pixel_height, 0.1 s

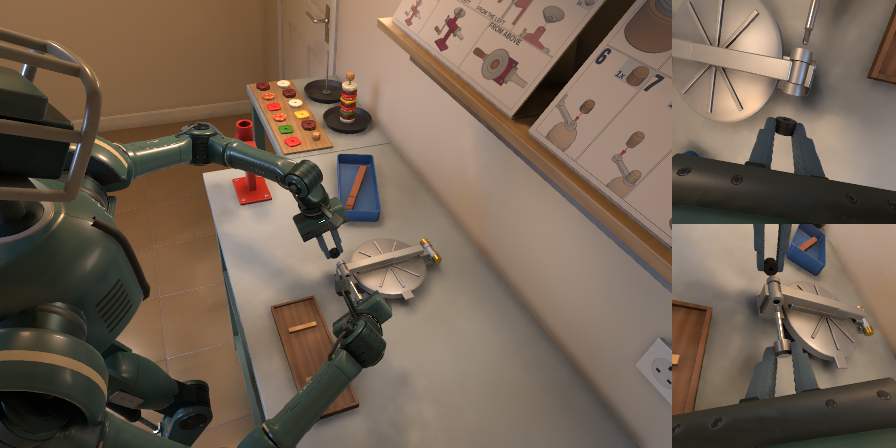R 93 788 638, 7 52 85, 75 -59 30, 19. L 32 785 789, 33 94 -5, -89 29 -36, 20. Base. Camera 841, 3 66 75, 100 -5 0

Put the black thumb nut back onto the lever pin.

R361302053500500500482 L333250057500500498480 B500500500
